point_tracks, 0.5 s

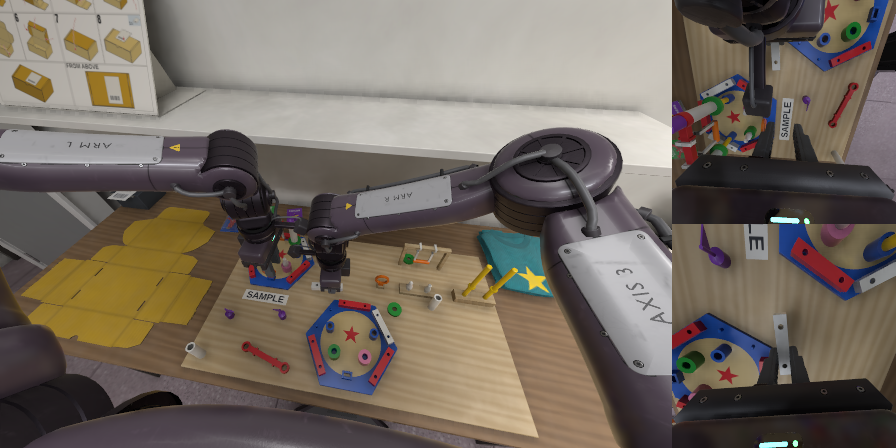R -10 170 617, 0 69 73, 4 -73 69, 15. L -149 98 528, 0 68 73, -16 72 -67, 26. Base. Camera 622, 0 -69 -73
0: (330.5, 260.0, 0.529)
1: (330.9, 290.5, 0.605)
2: (331.6, 279.0, 0.629)
10: (259.3, 231.1, 0.441)
11: (268.3, 273.1, 0.513)
12: (275.1, 256.5, 0.544)
base: (0.000, 0.000, 0.000)

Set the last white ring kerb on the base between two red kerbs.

0: (327.5, 272.7, 0.504)
1: (330.5, 299.7, 0.586)
2: (327.2, 293.3, 0.598)
10: (259.4, 231.3, 0.441)
11: (268.4, 273.2, 0.513)
12: (275.2, 256.6, 0.544)
